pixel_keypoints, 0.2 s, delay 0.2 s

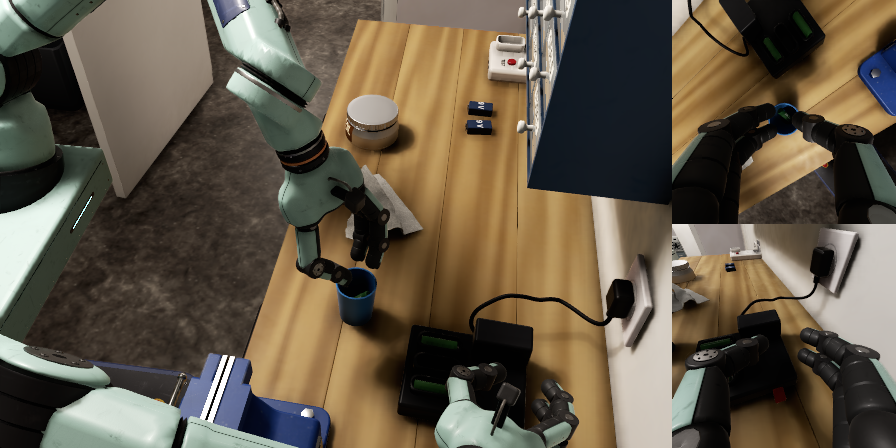R 222 199 809, 47 -25 85, 84 41 -35, 40, tips 0 -32 177, 15 30 178, -15 30 178. L 23 51 897, 32 73 61, -69 62 -38, 20, tips 0 22 176, 15 -20 178, -15 -20 178. Camera 805, -1 -70 -72

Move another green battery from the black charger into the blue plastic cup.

R653822502659729501702762503t500500500i500500500m500500500 L483481482518595474539570463t500500500i500500500m500501500
